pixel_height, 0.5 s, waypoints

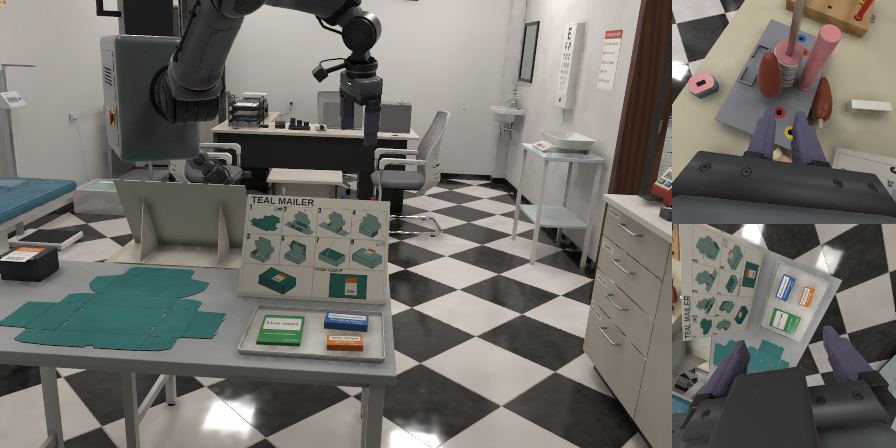R 55 164 1269, 2 97 23, 46 19 -87, 94. L -271 590 2048, 67 73 14, 17 3 -98, 24. Base. Camera 681, 1 28 96, 100 -4 0

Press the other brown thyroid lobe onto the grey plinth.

R358130517 L258218097489506567493 B500500500
